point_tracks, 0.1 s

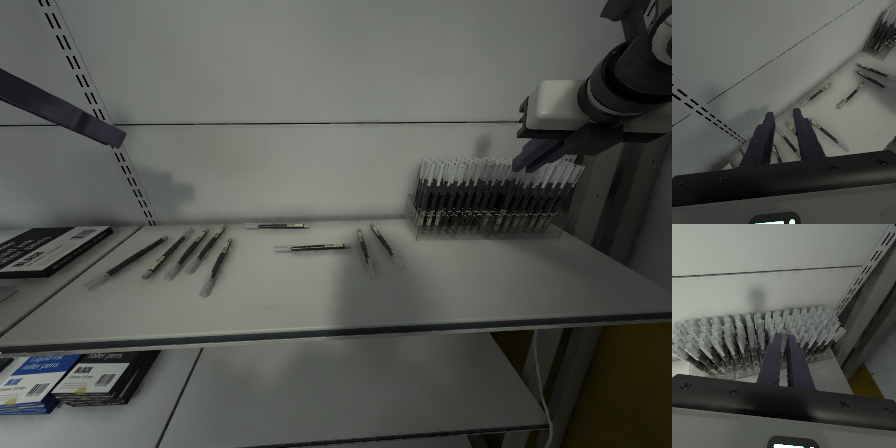R 332 -106 392, 25 16 95, 95 15 -28, 9. L -318 -124 309, 39 25 89, 86 26 -45, 30. Base. Head 13 31. Camera 1366, 0 -86 -51
0: (578.6, 121.8, 0.277)
1: (515.0, 161.9, 0.396)
2: (535.0, 163.2, 0.388)
10: (-68.6, 52.9, 0.202)
11: (111.6, 134.8, 0.298)
12: (97.3, 131.8, 0.320)
base: (0.000, 0.000, 0.000)
head: (0.230, 0.540)

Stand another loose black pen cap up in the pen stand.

0: (577.8, 124.2, 0.279)
1: (517.4, 163.8, 0.396)
2: (531.1, 164.8, 0.390)
10: (-68.1, 53.0, 0.203)
11: (111.9, 134.9, 0.298)
12: (97.5, 131.8, 0.320)
